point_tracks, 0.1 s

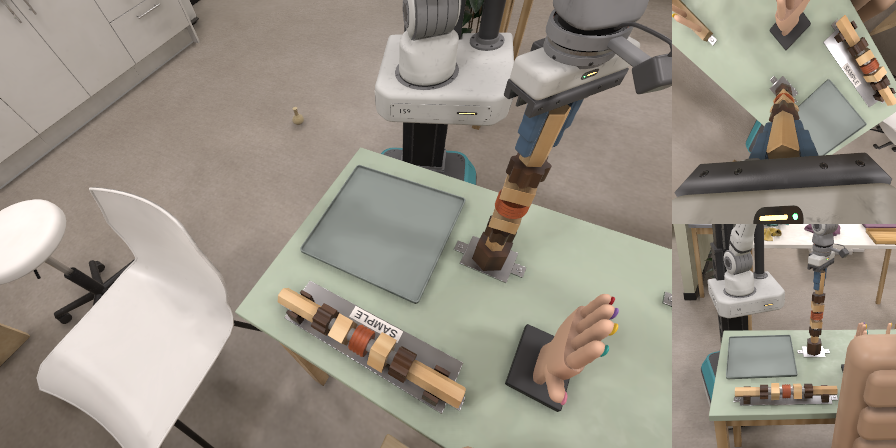R 258 -106 454, 14 56 81, -93 35 -9, 29. Camera 656, -14 -56 -82
0: (576.9, 48.6, 0.356)
1: (554.7, 133.0, 0.456)
2: (520.8, 145.8, 0.452)

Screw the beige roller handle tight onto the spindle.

0: (575.6, 50.2, 0.357)
1: (558.9, 131.9, 0.457)
2: (516.2, 148.6, 0.452)
